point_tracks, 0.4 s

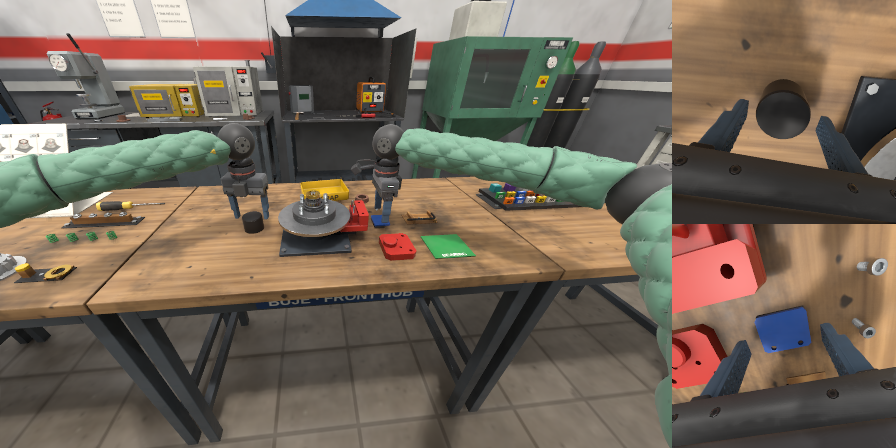R 140 -39 756, 0 85 53, -10 -52 85, 78. L -250 -29 725, 0 85 53, 100 2 -4, 76. Base. Head -6 31. Camera 409, 0 -85 -53
0: (384.7, 173.3, 0.693)
1: (384.8, 218.6, 0.714)
2: (376.6, 203.2, 0.798)
10: (242.6, 174.5, 0.662)
11: (266.8, 213.5, 0.723)
12: (234.7, 212.8, 0.727)
base: (0.000, 0.000, 0.000)
head: (-0.101, 0.545)

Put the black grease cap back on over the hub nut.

0: (384.7, 173.3, 0.693)
1: (384.8, 218.6, 0.714)
2: (376.6, 203.3, 0.798)
10: (244.4, 183.7, 0.676)
11: (267.9, 221.2, 0.737)
12: (236.6, 220.3, 0.741)
